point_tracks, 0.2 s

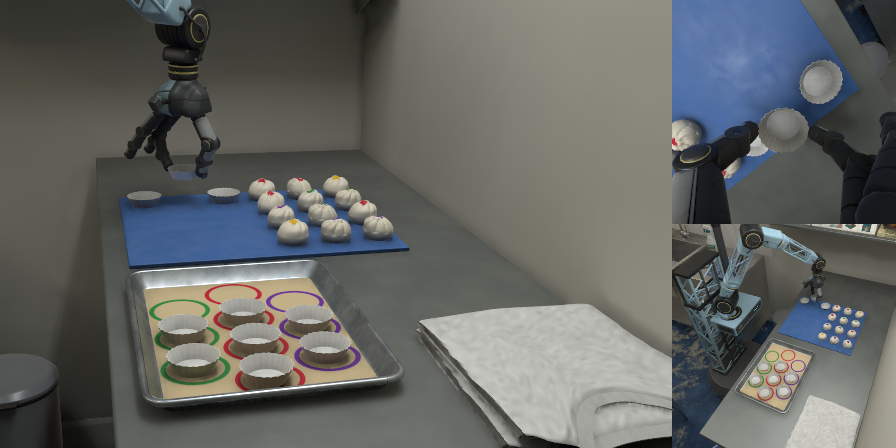R -313 -125 1799, -5 95 32, -87 -20 46, 63, tips 0 -45 176, 30 119 161, 0 42 178, -30 120 161. Base. Camera 523, 3 -95 -30
0: (182.6, 104.7, 1.761)
1: (199.2, 165.8, 1.780)
2: (167.4, 159.1, 1.818)
3: (0.000, -0.045, 0.176)
4: (0.030, 0.119, 0.161)
5: (0.000, 0.042, 0.178)
6: (-0.030, 0.120, 0.161)
base: (0.000, 0.000, 0.000)

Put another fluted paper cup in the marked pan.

0: (182.6, 105.5, 1.748)
1: (198.6, 166.9, 1.767)
2: (167.9, 160.4, 1.804)
3: (0.000, -0.044, 0.176)
4: (0.030, 0.120, 0.160)
5: (0.000, 0.040, 0.178)
